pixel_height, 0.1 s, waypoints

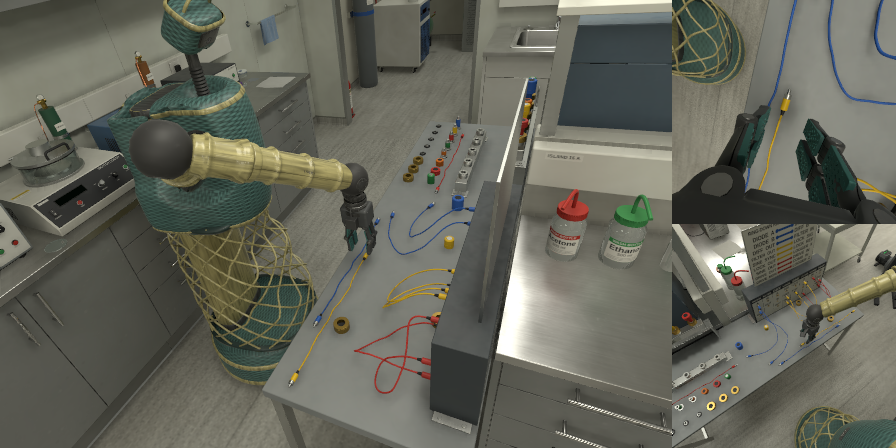R -20 795 953, 3 100 4, 91 -1 -42, 46. Camera 875, -7 60 80, 99 12 0

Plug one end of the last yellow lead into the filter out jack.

R361256024500501500477
